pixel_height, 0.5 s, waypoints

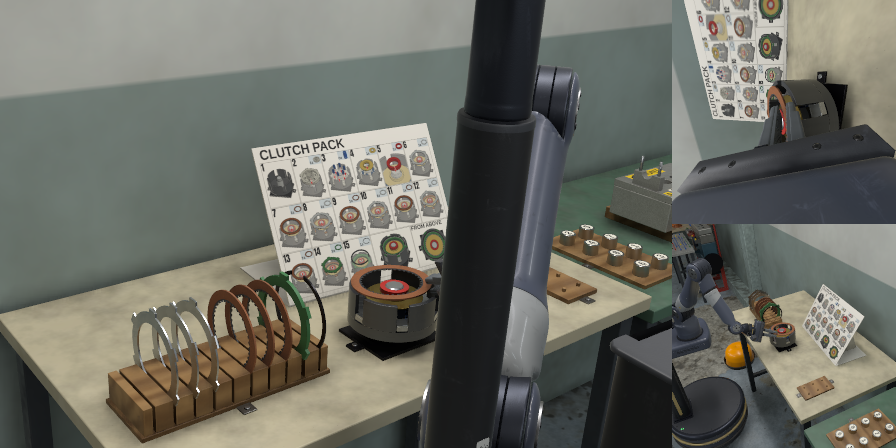R 197 634 1306, -39 40 83, 48 86 -19, 10. Base. Camera 749, 2 38 93, 100 -5 0

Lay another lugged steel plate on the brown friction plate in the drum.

R441274138496482466501 B500500500
